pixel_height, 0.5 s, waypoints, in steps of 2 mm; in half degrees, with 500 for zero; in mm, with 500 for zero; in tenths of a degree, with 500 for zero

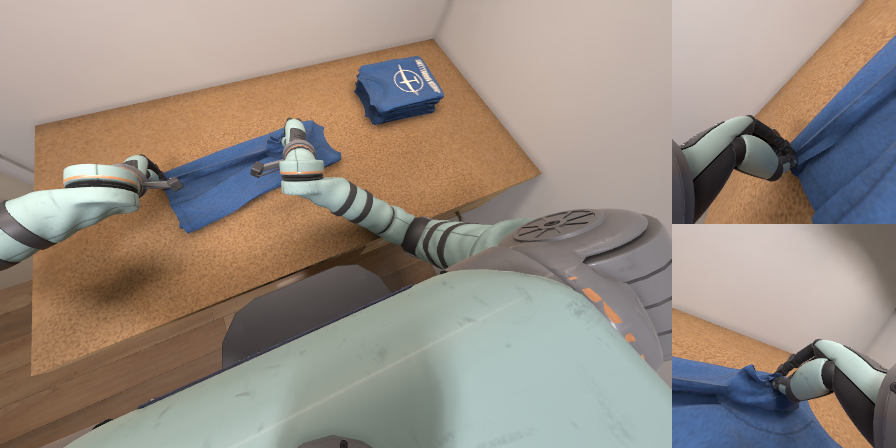R -89 450 383, -31 84 46, 14 -44 89, 0, tips 15 39 103, 18 49 107, 2 41 103. L -376 480 271, -7 99 12, 50 14 -86, 0, tips 15 -37 103, 18 -47 105, 6 -39 102. Base. Camera 1303, 6 94 34, 100 -6 0

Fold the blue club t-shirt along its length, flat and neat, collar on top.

R288134426499483488500t504530480i497470484m502492495 L160181412498500499500t503470481i498525486m498506496 B500500500
